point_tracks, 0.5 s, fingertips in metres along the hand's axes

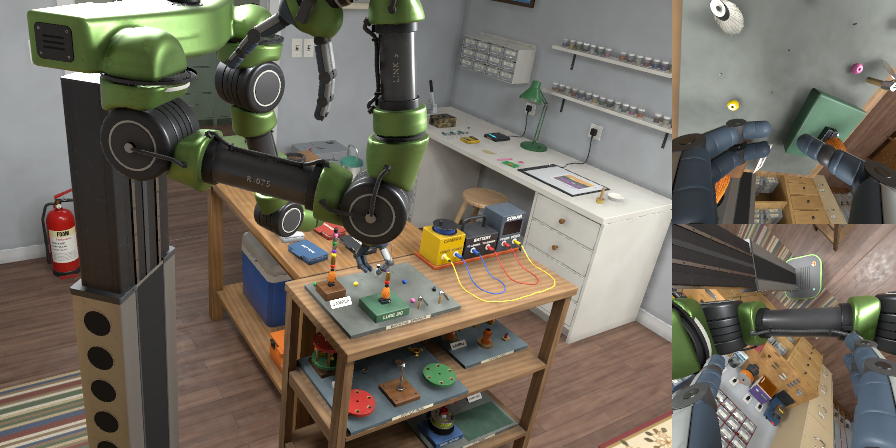R -82 -204 878, -43 78 45, 87 49 0, 126, tips 0 -75 145, 12 74 147, -12 74 147. L 114 152 1848, -5 98 21, 74 17 -65, 25, tips 0 21 130, 12 -21 131, -12 -21 131. Base. Camera 1884, 8 -90 -44
0: (312.7, 5.2, 0.823)
1: (234.7, 58.5, 0.878)
2: (322.2, 107.3, 0.877)
3 thumb: (0.000, -0.075, 0.145)
4 index: (0.012, 0.074, 0.147)
5 middle: (-0.012, 0.074, 0.147)
10: (374.5, 234.4, 1.823)
11: (377.8, 274.1, 1.834)
12: (366.4, 270.8, 1.863)
13 thumb: (0.000, 0.021, 0.130)
14 index: (0.012, -0.021, 0.131)
15 middle: (-0.012, -0.021, 0.131)
base: (0.000, 0.000, 0.000)

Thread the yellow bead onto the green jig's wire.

0: (313.2, 5.3, 0.823)
1: (235.1, 58.5, 0.878)
2: (322.7, 107.3, 0.878)
3 thumb: (0.000, -0.075, 0.146)
10: (355.7, 242.8, 1.864)
11: (359.9, 280.4, 1.890)
12: (350.5, 275.6, 1.922)
14 index: (0.012, -0.020, 0.131)
